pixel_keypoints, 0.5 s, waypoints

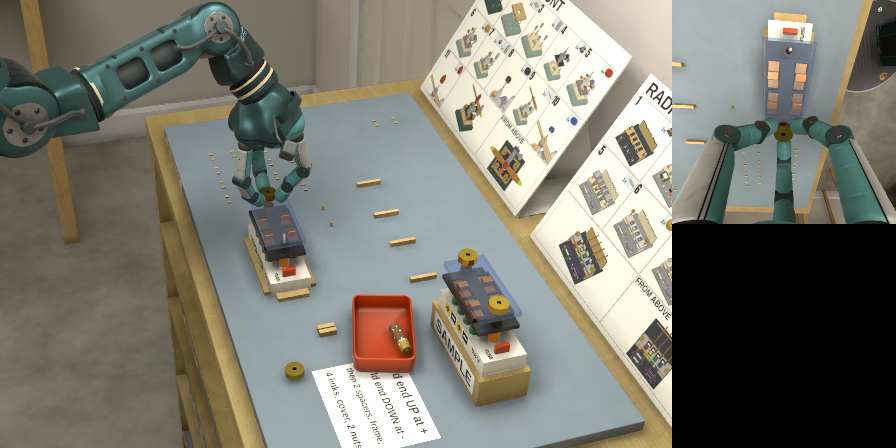R -93 -46 1374, -3 80 60, -99 -12 11, 18, tips 0 -17 153, 15 9 152, -15 9 153. Base. Camera 1737, 2 -80 -61

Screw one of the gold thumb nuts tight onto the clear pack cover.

R431334500434455495430441505t500511495i487493493m515491492 B500500500
